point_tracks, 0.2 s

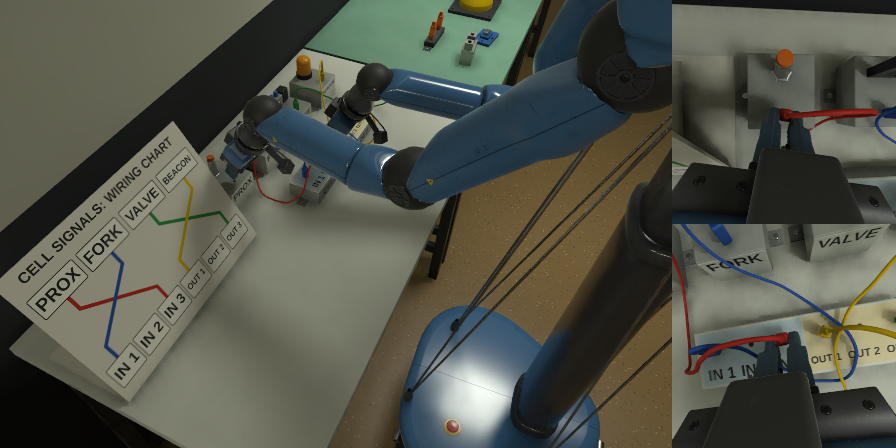R -20 -198 1230, -44 40 80, 44 -68 58, 12. L -221 -120 1137, -40 35 85, 59 -62 52, 12. Base. Camera 886, -1 -65 -76
0: (350.0, 110.4, 1.134)
1: (323.5, 143.6, 1.221)
2: (329.6, 135.6, 1.240)
10: (248.4, 142.1, 1.035)
11: (239.5, 164.2, 1.146)
12: (229.4, 172.4, 1.129)
base: (0.000, 0.000, 0.000)

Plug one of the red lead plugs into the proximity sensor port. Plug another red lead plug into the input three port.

0: (350.3, 112.5, 1.139)
1: (325.1, 143.8, 1.230)
2: (328.9, 138.9, 1.242)
10: (248.8, 144.8, 1.041)
11: (238.0, 168.1, 1.148)
12: (231.8, 173.2, 1.138)
